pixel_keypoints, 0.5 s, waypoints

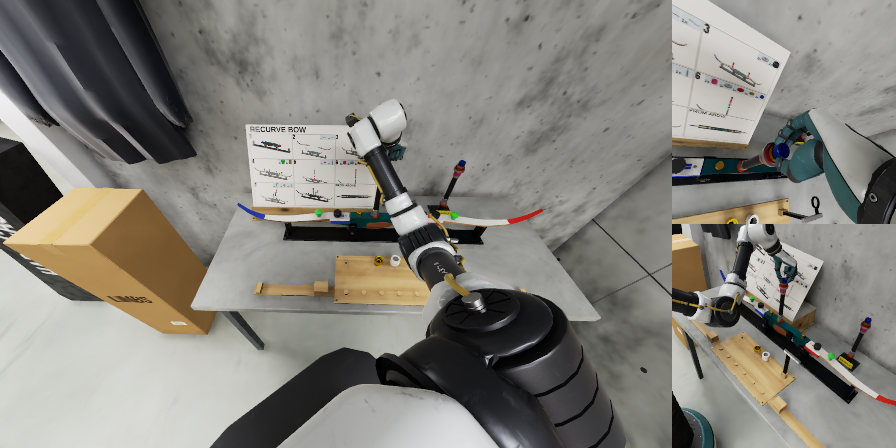R 154 -186 736, 0 68 74, 44 -66 61, 15, tips 11 32 123, 25 61 125, 7 64 126, -9 41 57, -21 41 52. Base. Head -34 47. Camera 756, 0 -68 -73

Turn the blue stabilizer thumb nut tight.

R552361500542418498549410501t500498500i500503500m500502500r499500500l500500500 B500500500
